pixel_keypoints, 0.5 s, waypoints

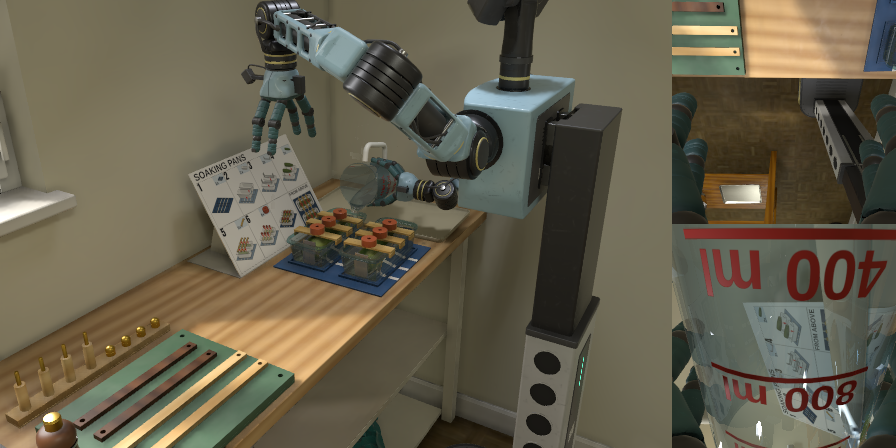R 117 -129 1925, -87 -21 44, -11 96 25, 112, tips 19 -60 130, 19 68 128, -19 69 128, -19 -62 131. L -99 -166 1251, 2 91 41, 54 -35 77, 112, tips 19 66 131, 19 -66 131, -19 -66 131, -19 66 131. Base. Camera 824, -2 -91 -41

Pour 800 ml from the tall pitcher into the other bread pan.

R575444497540404497536460497t500518503i500472506m500472507r500521504 L445278500 B500500500
